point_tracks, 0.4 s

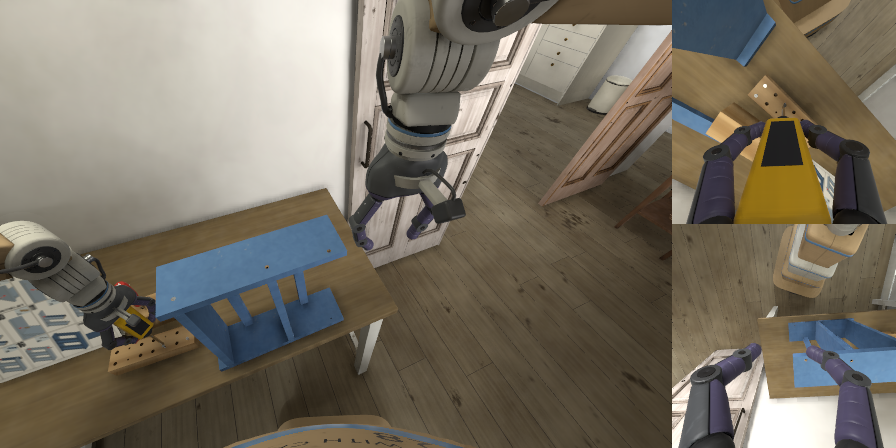R 79 18 388, 0 66 75, -96 21 -19, 52, tips 0 -35 146, 0 34 147. L -452 243 633, 1 67 74, -39 69 -61, 34, tips 0 25 145, 0 -26 145. Base. Camera 814, 0 -66 -75
0: (406.9, 166.3, 0.298)
1: (413.1, 229.9, 0.395)
2: (366.3, 240.9, 0.381)
3: (0.000, -0.035, 0.146)
4: (0.000, 0.034, 0.147)
10: (107.7, 304.8, 0.543)
11: (130.3, 338.8, 0.616)
12: (149.6, 317.2, 0.649)
13: (0.000, 0.025, 0.145)
14: (0.000, -0.026, 0.145)
base: (0.000, 0.000, 0.000)

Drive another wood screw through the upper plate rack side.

0: (405.0, 165.6, 0.300)
1: (411.8, 229.2, 0.396)
2: (365.0, 240.3, 0.382)
4: (0.000, 0.034, 0.146)
10: (107.1, 305.0, 0.543)
11: (132.2, 336.4, 0.620)
12: (146.4, 320.6, 0.644)
13: (0.000, -0.013, 0.126)
14: (0.000, 0.026, 0.113)
